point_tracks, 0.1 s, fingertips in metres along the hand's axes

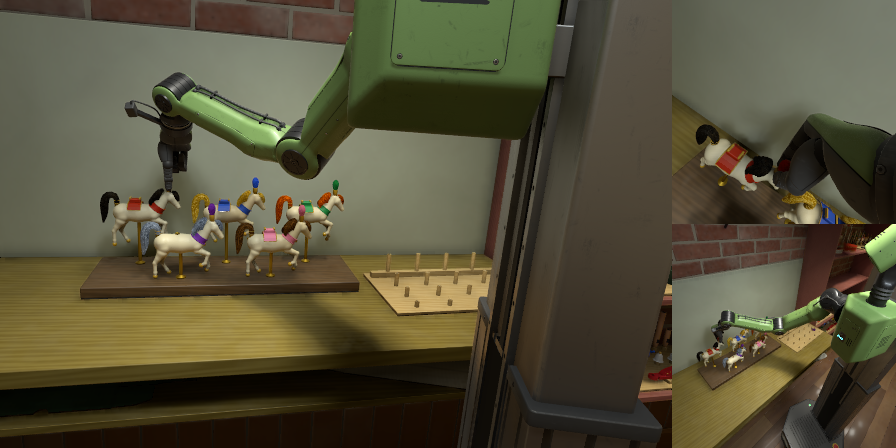R -373 -91 1067, -10 97 24, -27 -26 93, 3, tips 15 32 124, 16 54 126, 7 45 63, -10 43 56. Base. Camera 412, 7 -97 -25
0: (169.0, 128.1, 1.038)
1: (167.8, 183.3, 1.056)
2: (168.4, 181.6, 1.077)
3 thumb: (0.015, 0.032, 0.124)
4 index: (0.016, 0.054, 0.126)
5 middle: (0.007, 0.045, 0.063)
6 ring: (-0.010, 0.043, 0.056)
base: (0.000, 0.000, 0.000)

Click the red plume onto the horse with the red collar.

0: (169.1, 128.7, 1.039)
1: (168.0, 184.1, 1.055)
2: (168.6, 182.2, 1.078)
3 thumb: (0.015, 0.030, 0.124)
4 index: (0.016, 0.056, 0.126)
5 middle: (0.007, 0.045, 0.062)
